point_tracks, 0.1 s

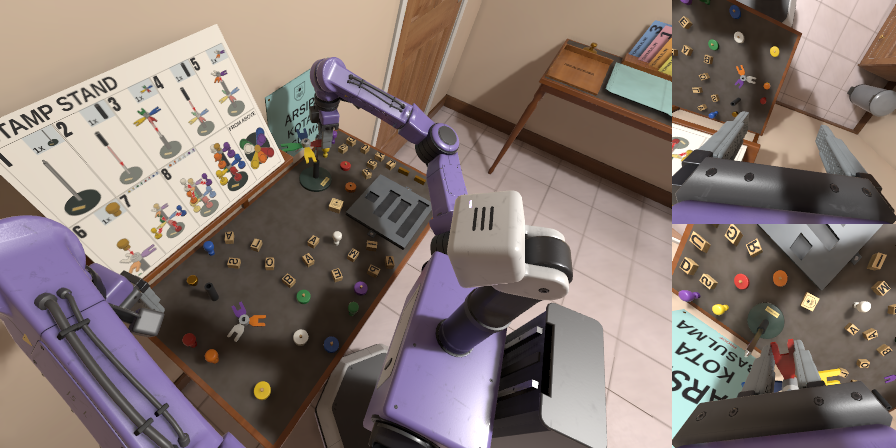R -34 -254 1009, -7 57 82, 27 80 -54, 29. L -285 155 450, -7 58 81, -41 72 -55, 94. Base. Camera 1673, 8 -58 -81
0: (325.8, 104.7, 0.911)
1: (321.7, 133.6, 1.022)
2: (325.8, 144.4, 0.996)
10: (73.9, 304.1, 0.353)
11: (89.0, 379.8, 0.419)
12: (153.8, 302.1, 0.482)
base: (0.000, 0.000, 0.000)

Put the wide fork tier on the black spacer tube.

0: (331.3, 97.4, 0.933)
1: (327.7, 129.7, 1.036)
2: (329.4, 134.0, 1.025)
10: (73.8, 304.4, 0.353)
11: (88.9, 380.0, 0.419)
12: (153.8, 302.2, 0.482)
